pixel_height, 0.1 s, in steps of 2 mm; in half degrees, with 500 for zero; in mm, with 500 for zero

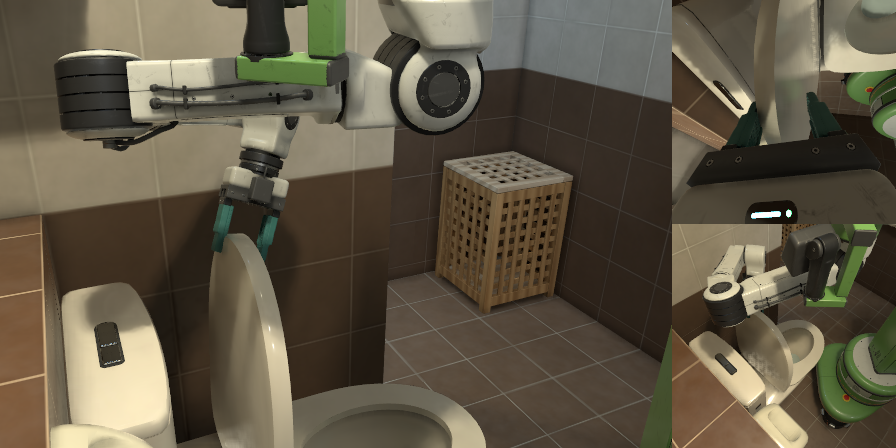R -149 426 878, -23 88 -43, 88 37 30, 61. Camera 1274, 0 40 92, 100 -1 0

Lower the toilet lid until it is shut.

R270247419495492496504
